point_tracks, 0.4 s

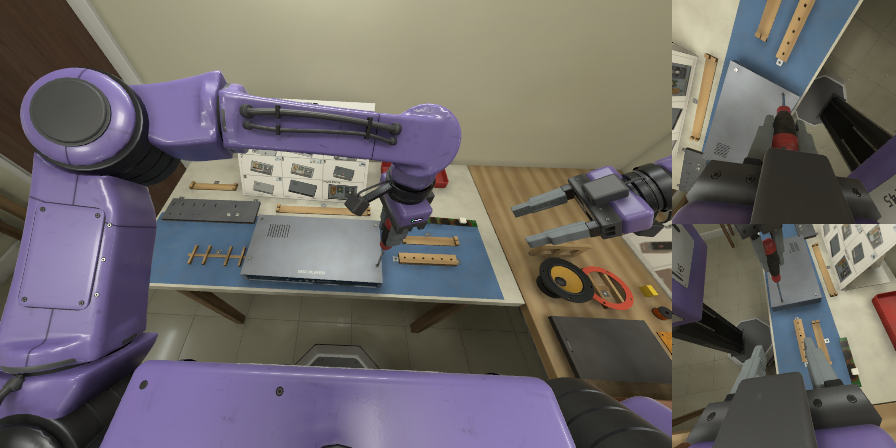R 344 1 401, -70 36 61, 7 -82 57, 55. L 109 17 448, 0 57 82, 24 80 -55, 30. Base. Head 2 55. Camera 590, 0 -57 -82
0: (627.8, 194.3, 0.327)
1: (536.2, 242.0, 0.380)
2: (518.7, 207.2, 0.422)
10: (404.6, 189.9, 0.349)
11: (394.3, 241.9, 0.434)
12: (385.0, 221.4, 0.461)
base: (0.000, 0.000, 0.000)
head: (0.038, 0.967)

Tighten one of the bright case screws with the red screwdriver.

0: (627.5, 194.4, 0.328)
1: (536.0, 242.1, 0.380)
2: (518.6, 207.3, 0.423)
10: (405.0, 187.8, 0.350)
11: (400.1, 230.8, 0.447)
12: (379.6, 228.6, 0.450)
